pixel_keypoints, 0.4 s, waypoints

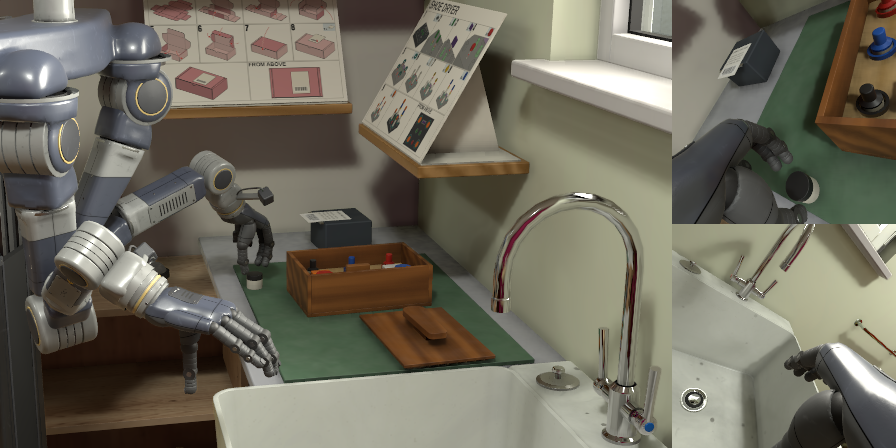R -136 194 1414, 33 92 19, 93 -29 -22, 96, tips 15 -12 123, 21 106 124, 4 106 125, -13 107 122, -28 104 102. L -164 79 2173, -1 96 27, -49 23 -84, 44, tips 15 -17 124, 24 -76 125, 6 -77 125, -10 -40 66, -22 -39 59. Base. Camera 1557, 1 -96 -27

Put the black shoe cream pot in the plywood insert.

R362596500 L418486502411577505425567499t500493500i500507500m501509500r500500500l500500500 B500500500
